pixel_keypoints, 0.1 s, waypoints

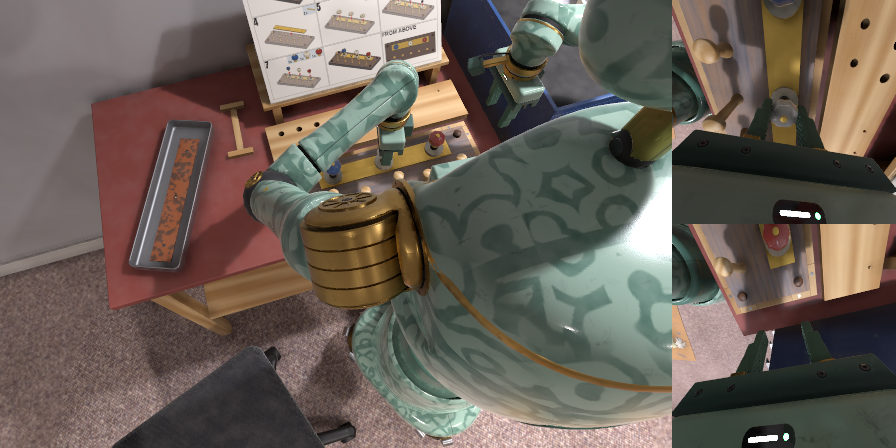R 334 -234 871, 2 38 92, -27 -89 37, 48. L 108 -157 926, 2 39 92, -4 -92 39, 33. Base. Camera 865, -3 -38 -92

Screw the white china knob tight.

R682267500667349500653311500 L553341499546375501550411497 B500500500
